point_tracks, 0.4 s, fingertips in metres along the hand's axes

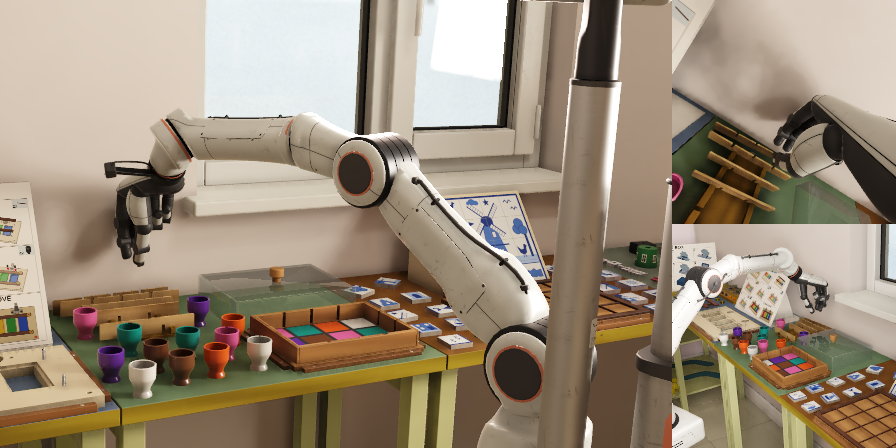R -372 52 1903, -10 93 34, -47 -35 81, 12, tips 21 50 177, 33 83 178, 9 83 178, -14 57 94, -30 56 85. Base. Camera 1382, 4 -97 -22
0: (137.3, 189.7, 1.862)
1: (137.6, 253.9, 1.890)
2: (132.1, 247.6, 1.916)
3 thumb: (0.021, 0.050, 0.177)
4 index: (0.033, 0.083, 0.178)
5 middle: (0.009, 0.083, 0.178)
6 ring: (-0.014, 0.057, 0.094)
7 little: (-0.030, 0.056, 0.085)
base: (0.000, 0.000, 0.000)

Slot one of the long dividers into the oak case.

0: (137.4, 208.9, 1.870)
1: (137.6, 272.6, 1.898)
2: (132.2, 266.0, 1.924)
4 index: (0.034, 0.083, 0.178)
